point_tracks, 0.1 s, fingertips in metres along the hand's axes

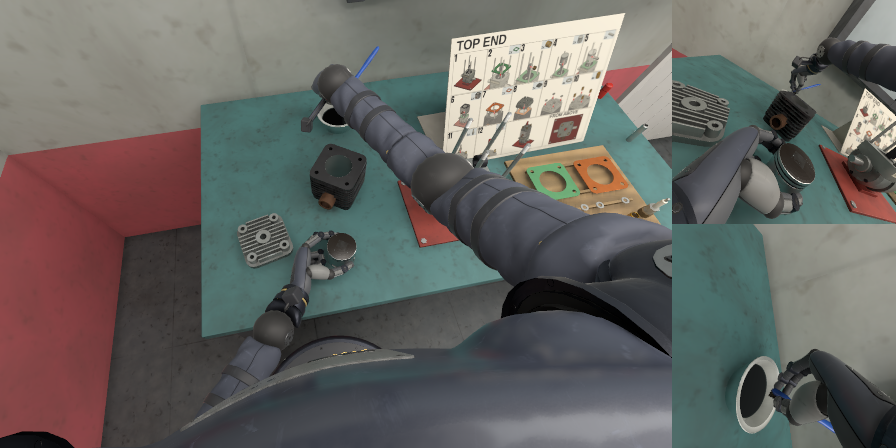R 5 -325 847, 42 5 90, -66 -67 35, 6, tips 14 38 124, 24 58 125, 6 59 125, -10 43 56, -22 42 51. L 10 60 704, 85 -22 48, 44 80 -41, 56, tips 15 -11 124, 24 -81 125, 6 -82 125, -9 -40 62, -21 -39 56. Base. Head -16 63. Camera 687, 0 -45 -89
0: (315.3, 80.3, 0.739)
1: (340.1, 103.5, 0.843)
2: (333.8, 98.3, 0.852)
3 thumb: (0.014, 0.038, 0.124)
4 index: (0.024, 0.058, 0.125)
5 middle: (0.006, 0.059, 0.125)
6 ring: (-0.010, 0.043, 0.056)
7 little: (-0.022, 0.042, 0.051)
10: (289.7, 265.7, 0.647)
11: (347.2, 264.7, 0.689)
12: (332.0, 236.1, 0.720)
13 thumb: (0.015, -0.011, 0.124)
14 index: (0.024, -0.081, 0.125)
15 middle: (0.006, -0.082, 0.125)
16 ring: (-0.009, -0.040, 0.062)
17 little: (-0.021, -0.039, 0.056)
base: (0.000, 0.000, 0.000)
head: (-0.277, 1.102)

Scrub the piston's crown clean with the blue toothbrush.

0: (316.1, 79.1, 0.719)
1: (339.8, 103.2, 0.825)
2: (334.7, 99.1, 0.832)
3 thumb: (0.017, 0.057, 0.116)
4 index: (0.022, 0.048, 0.121)
5 middle: (0.006, 0.050, 0.121)
6 ring: (-0.011, 0.043, 0.055)
10: (289.7, 265.7, 0.647)
11: (345.7, 261.8, 0.692)
12: (333.4, 238.7, 0.717)
13 thumb: (0.017, -0.043, 0.117)
14 index: (0.023, -0.064, 0.122)
15 middle: (0.005, -0.064, 0.121)
16 ring: (-0.009, -0.040, 0.059)
17 little: (-0.020, -0.040, 0.054)
head: (-0.278, 1.102)
